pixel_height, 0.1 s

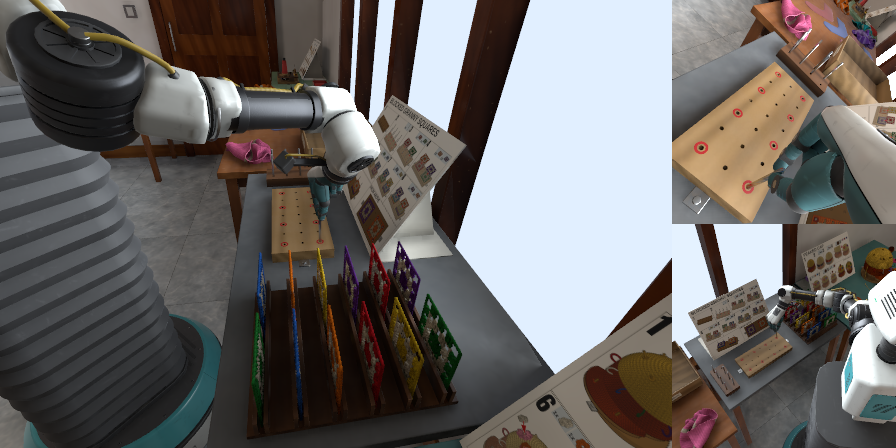R -24 351 567, -2 100 6, -33 -7 94, 0, tips 16 37 124, 16 54 125, 6 44 64, -10 42 58, -22 41 52. Base. Camera 445, 2 56 83, 100 -3 0

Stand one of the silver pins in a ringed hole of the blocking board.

R319215086500500500501t500504500i500497499m500500500r500499500l501499501 B500500500
